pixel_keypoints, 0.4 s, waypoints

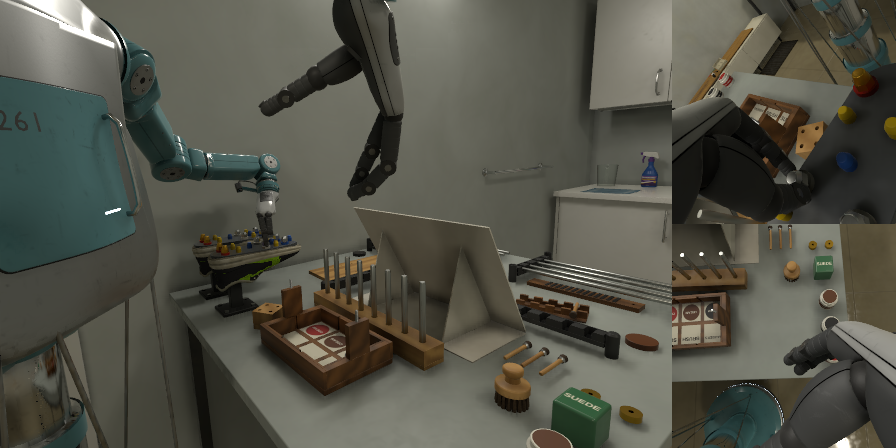R -19 -79 386, -66 61 44, 74 63 22, 96, tips 15 -12 123, 21 106 124, 4 106 125. L -193 47 1056, 5 98 18, -19 -17 97, 4, tips 17 -33 125, 16 -61 125, 7 -45 63. Base. Camera 416, -4 -98 -18

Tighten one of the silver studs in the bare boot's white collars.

R566239500t500500500i500500500 L427459501430521505430525497t499505500i500496500m500500500 B500500500
